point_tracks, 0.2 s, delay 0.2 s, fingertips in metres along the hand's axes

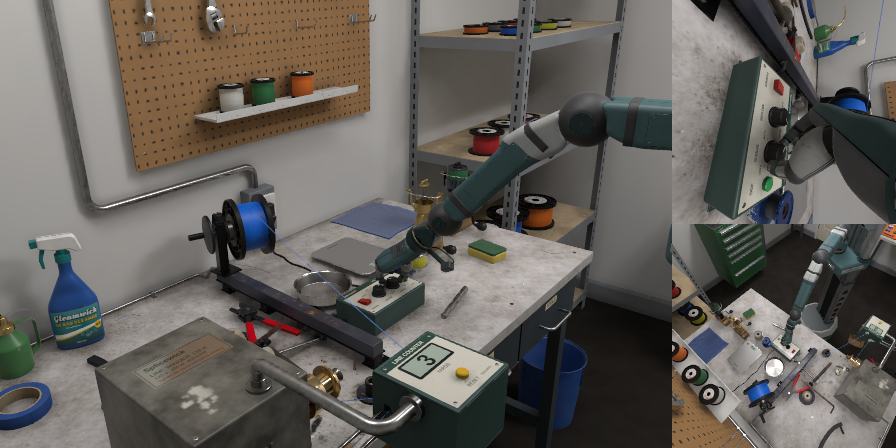R 136 136 1449, 4 59 81, -99 12 -4, 12, tips 15 27 124, 16 64 125, 6 43 71. Base. Camera 1546, -3 -93 -37
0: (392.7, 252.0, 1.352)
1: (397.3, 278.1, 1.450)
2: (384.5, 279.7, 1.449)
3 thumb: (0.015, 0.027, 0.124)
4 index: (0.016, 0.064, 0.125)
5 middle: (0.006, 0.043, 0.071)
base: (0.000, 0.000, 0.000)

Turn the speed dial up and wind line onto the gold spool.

0: (388.0, 245.4, 1.364)
1: (394.6, 278.5, 1.447)
2: (386.3, 279.0, 1.449)
3 thumb: (0.020, 0.069, 0.104)
4 index: (0.023, 0.027, 0.104)
5 middle: (0.006, 0.043, 0.066)
base: (0.000, 0.000, 0.001)
